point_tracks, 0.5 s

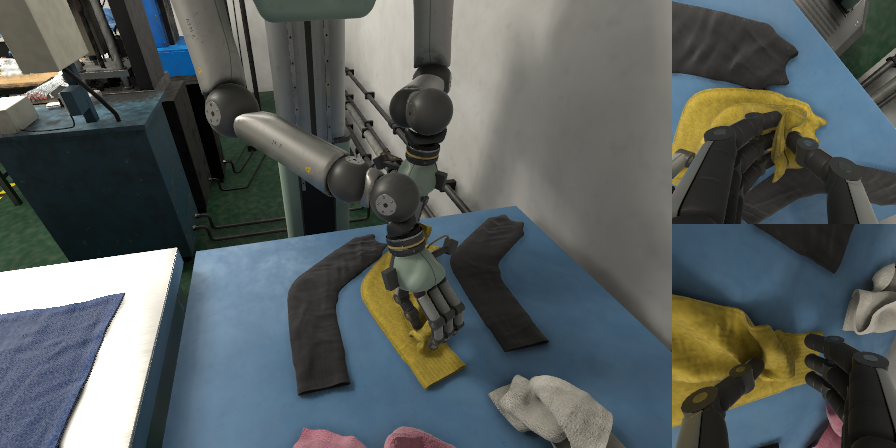R 158 175 587, 29 92 25, 49 8 -87, 42, tips 0 -30 144, 23 30 146, 0 30 147, -23 30 146. L 156 -3 725, -1 80 59, 62 -46 64, 3, tips 0 11 145, 23 -11 146, 0 -10 147, -23 -7 146. Base. Camera 1378, -2 -78 -62
0: (410.9, 262.7, 0.557)
1: (414.8, 319.9, 0.614)
2: (441.2, 332.1, 0.560)
3: (0.000, -0.030, 0.144)
4: (0.023, 0.030, 0.146)
5: (0.000, 0.030, 0.147)
6: (-0.023, 0.030, 0.146)
10: (418.0, 170.5, 0.654)
11: (411.7, 219.0, 0.732)
12: (406.3, 224.0, 0.718)
13: (0.000, 0.011, 0.145)
14: (0.023, -0.011, 0.146)
15: (0.000, -0.010, 0.147)
16: (-0.023, -0.007, 0.146)
base: (0.000, 0.000, 0.000)

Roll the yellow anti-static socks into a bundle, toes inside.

0: (410.6, 264.8, 0.561)
1: (417.5, 322.9, 0.611)
2: (437.3, 332.2, 0.570)
3: (0.000, -0.023, 0.145)
4: (0.023, 0.022, 0.146)
5: (0.000, 0.021, 0.147)
6: (-0.023, 0.022, 0.147)
10: (418.1, 170.5, 0.654)
11: (411.4, 219.4, 0.731)
12: (406.8, 223.7, 0.718)
13: (0.000, 0.008, 0.144)
15: (0.000, -0.008, 0.146)
